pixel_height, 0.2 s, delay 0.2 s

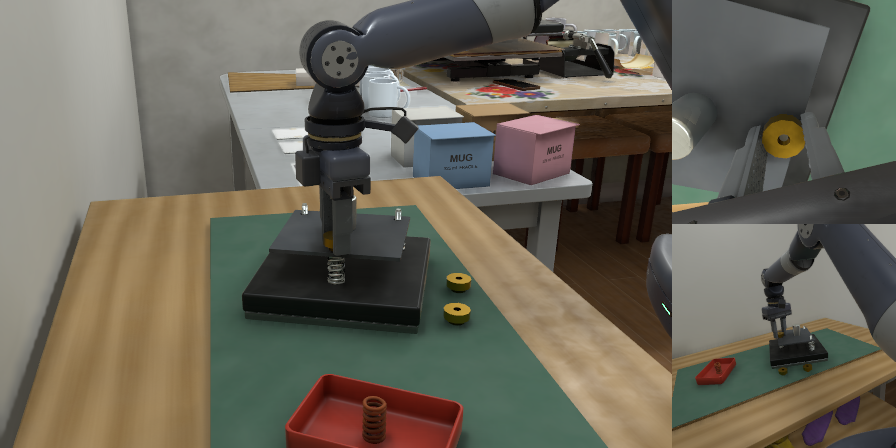R -2 337 799, 1 100 0, 34 0 -94, 31. Base. Camera 444, 0 37 93, 100 0 0

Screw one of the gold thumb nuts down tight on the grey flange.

R335236109501500500515 B500500500
